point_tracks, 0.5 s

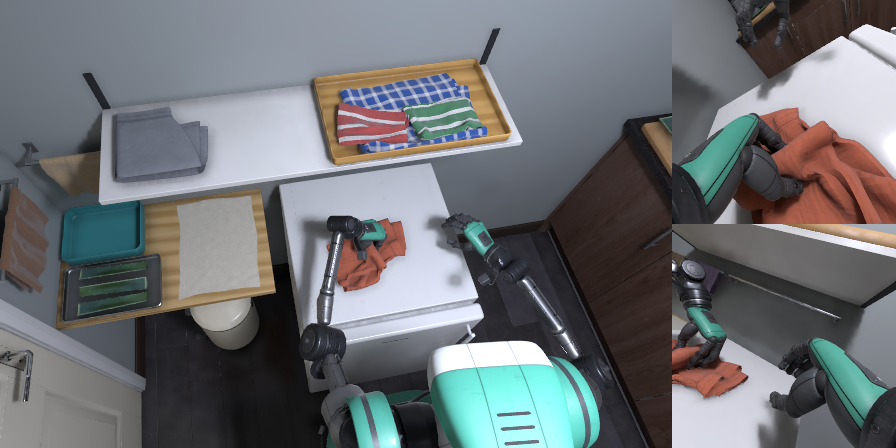R 340 29 1406, -57 -5 82, -30 -92 -26, 36, tips 15 21 124, 21 72 125, 4 73 125, -12 73 122, -28 74 109. L 119 79 1481, 2 53 85, -92 35 -20, 29, tips 15 -4 124, 21 -46 124, 4 -49 125, -13 -47 122, -28 -49 109. Base. Camera 1360, 4 -47 -88
0: (480.4, 235.4, 1.308)
1: (449.8, 241.1, 1.414)
2: (445.3, 224.1, 1.399)
3: (0.015, 0.021, 0.124)
4: (0.021, 0.072, 0.125)
5: (0.004, 0.073, 0.125)
6: (-0.012, 0.073, 0.122)
7: (-0.028, 0.074, 0.109)
10: (374.5, 228.3, 1.379)
11: (365.5, 250.6, 1.476)
12: (379.4, 245.1, 1.485)
13: (0.015, -0.004, 0.124)
14: (0.021, -0.046, 0.124)
15: (0.004, -0.049, 0.125)
16: (-0.013, -0.047, 0.122)
17: (-0.028, -0.049, 0.109)
base: (0.000, 0.000, 0.000)

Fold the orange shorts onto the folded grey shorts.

0: (480.3, 235.2, 1.309)
1: (449.7, 241.0, 1.414)
2: (445.2, 223.9, 1.399)
4: (0.021, 0.073, 0.125)
6: (-0.013, 0.072, 0.122)
10: (373.9, 229.0, 1.383)
11: (369.1, 249.7, 1.483)
12: (374.7, 247.5, 1.487)
13: (0.016, -0.032, 0.123)
14: (0.020, -0.041, 0.122)
15: (0.004, -0.044, 0.124)
16: (-0.013, -0.048, 0.122)
17: (-0.028, -0.050, 0.109)
